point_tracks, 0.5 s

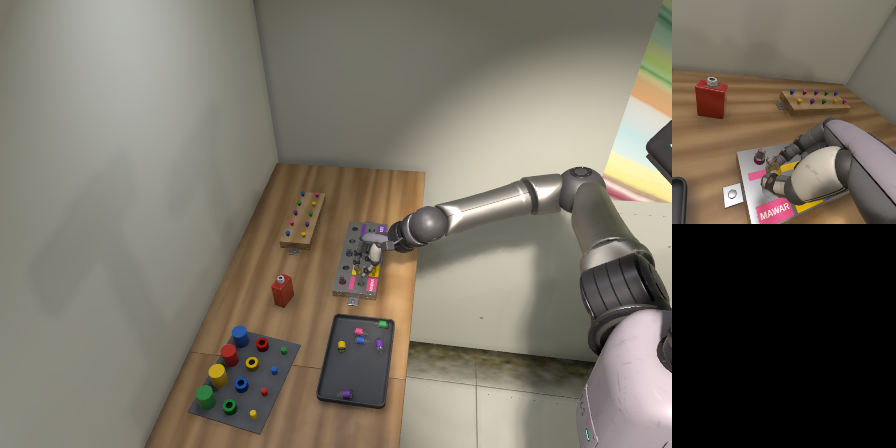R 54 99 1125, -36 85 38, -54 -53 65, 4, tips 13 28 105, 13 52 106, 5 37 57, -8 35 51. Base. Camera 889, -6 -75 -66
0: (381.7, 221.4, 1.079)
1: (362.9, 271.7, 1.118)
2: (356.6, 265.3, 1.133)
3: (0.013, 0.028, 0.105)
4: (0.013, 0.052, 0.106)
5: (0.005, 0.037, 0.057)
6: (-0.008, 0.035, 0.051)
base: (0.000, 0.000, 0.000)

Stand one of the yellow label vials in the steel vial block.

0: (393.8, 214.5, 1.153)
1: (366.7, 260.6, 1.169)
2: (361.4, 255.6, 1.182)
3: (0.013, 0.032, 0.103)
4: (0.013, 0.047, 0.105)
